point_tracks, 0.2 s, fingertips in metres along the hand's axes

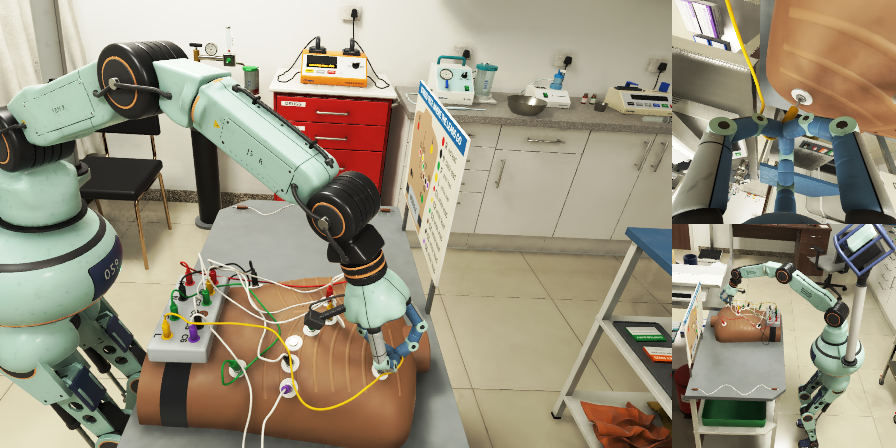R 89 199 657, 32 88 36, 29 -45 85, 1, tips 0 -9 132, 7 3 131, -5 6 134. Base. Camera 631, 6 -86 -50
0: (372.2, 291.0, 0.614)
1: (394.3, 363.3, 0.648)
2: (396.8, 353.4, 0.665)
3 thumb: (0.000, -0.009, 0.132)
4 index: (0.007, 0.003, 0.131)
5 middle: (-0.005, 0.006, 0.134)
base: (0.000, 0.000, 0.000)

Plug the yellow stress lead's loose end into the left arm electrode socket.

0: (372.0, 292.2, 0.615)
1: (394.2, 364.1, 0.649)
2: (396.6, 354.5, 0.666)
3 thumb: (0.000, -0.003, 0.128)
4 index: (0.002, 0.002, 0.128)
5 middle: (0.004, -0.002, 0.126)
base: (0.000, 0.000, 0.001)
